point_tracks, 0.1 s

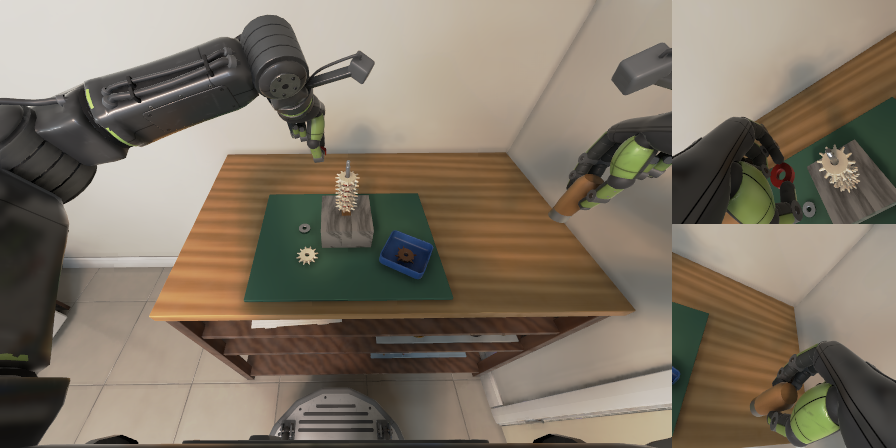R 358 -46 357, -1 66 75, 40 -69 60, 19, tips 14 28 124, 24 65 126, 5 60 124, -10 43 56, -22 42 51. L -30 -142 504, 13 66 74, 0 75 -67, 12, tips 18 -28 106, 17 -66 108, 6 -44 66, -10 -41 59, -21 -41 53. Base. Head 0 49. Camera 1348, 0 -66 -75
0: (670.3, 106.5, 0.267)
1: (587.5, 199.6, 0.345)
2: (582.0, 182.9, 0.369)
3: (0.014, 0.028, 0.124)
4: (0.024, 0.065, 0.126)
5: (0.005, 0.060, 0.124)
6: (-0.010, 0.043, 0.056)
7: (-0.022, 0.042, 0.051)
10: (307.2, 90.2, 0.416)
11: (319.7, 157.2, 0.494)
12: (320.3, 148.4, 0.515)
13: (0.018, -0.028, 0.106)
14: (0.017, -0.066, 0.108)
15: (0.006, -0.044, 0.066)
16: (-0.010, -0.041, 0.059)
17: (-0.021, -0.041, 0.053)
base: (0.000, 0.000, 0.000)
head: (-0.002, 0.849)

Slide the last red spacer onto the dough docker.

0: (670.7, 106.4, 0.266)
1: (586.5, 196.2, 0.350)
2: (583.1, 185.9, 0.364)
3: (0.018, 0.049, 0.117)
4: (0.021, 0.047, 0.119)
5: (0.005, 0.054, 0.121)
7: (-0.022, 0.042, 0.050)
10: (329.7, 86.5, 0.421)
11: (338.5, 152.7, 0.501)
12: (338.3, 145.0, 0.519)
13: (0.017, -0.030, 0.105)
14: (0.019, -0.063, 0.107)
17: (-0.021, -0.040, 0.054)
head: (0.000, 0.847)
